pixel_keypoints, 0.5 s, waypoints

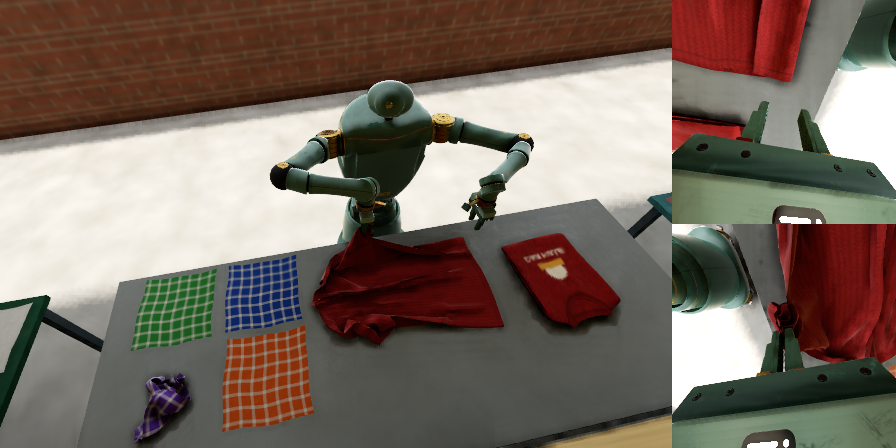R 108 13 1270, 3 62 78, 14 77 -62, 5. L 550 -7 1298, 4 62 79, -18 -77 61, 42. Base. Camera 1955, -4 -62 -78

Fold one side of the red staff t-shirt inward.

R528472501526498503527508497 L650478479637499481644517480 B463500500
